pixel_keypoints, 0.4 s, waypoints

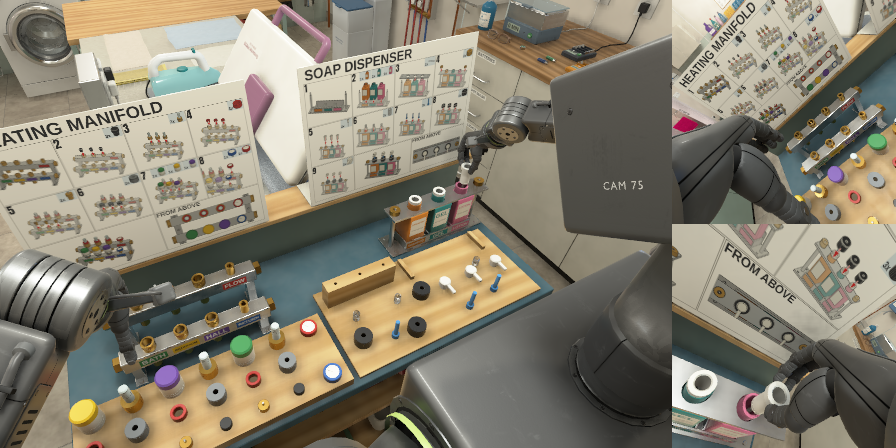R 314 -139 1018, -1 72 69, -20 -68 71, 22, tips 13 21 104, 20 56 105, 5 56 105, -8 35 47, -18 35 43. L -264 125 534, -1 72 69, 45 62 -64, 81, tips 13 10 103, 18 -89 104, 3 -90 105, -11 -90 102, -24 -88 86. Base. Camera 794, 1 -72 -69

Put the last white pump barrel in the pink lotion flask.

R642347502633418507627408497t501515496i499493498m500493497r500500500l501499501 L252552500295696500284603500 B500500500
